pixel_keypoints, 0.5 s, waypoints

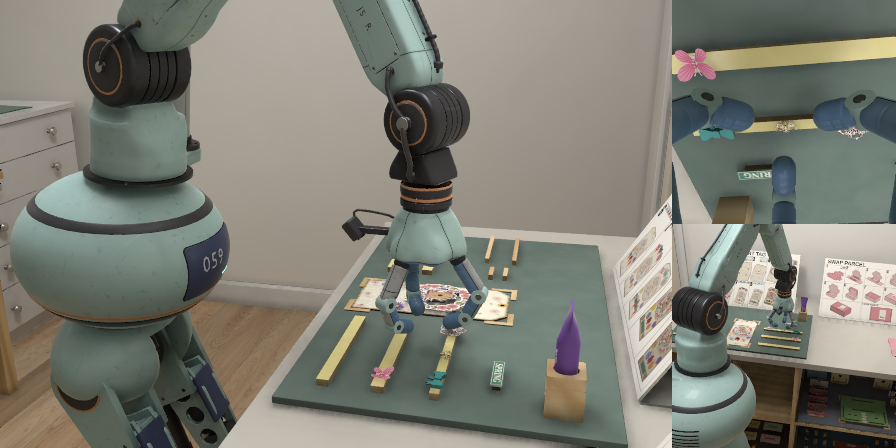R 108 122 894, 3 95 30, 77 -21 60, 44, tips 0 -30 132, 26 15 133, -26 15 133. Base. Camera 446, -2 -95 -30

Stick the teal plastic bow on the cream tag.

R602555426580719423618689434t500500500i500500500m501500499 B500500500
